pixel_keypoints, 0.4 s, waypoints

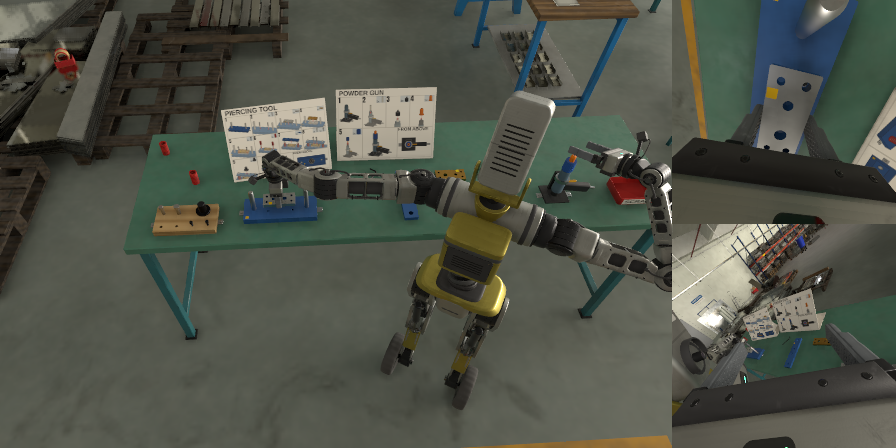R 737 -227 1458, -64 -46 62, 76 -21 62, 110. L -223 -98 1901, 2 61 79, -5 -79 61, 56. Base. Camera 1518, -1 -61 -79

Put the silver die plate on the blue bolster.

R783408500 L439431502443453500442471504 B500500500
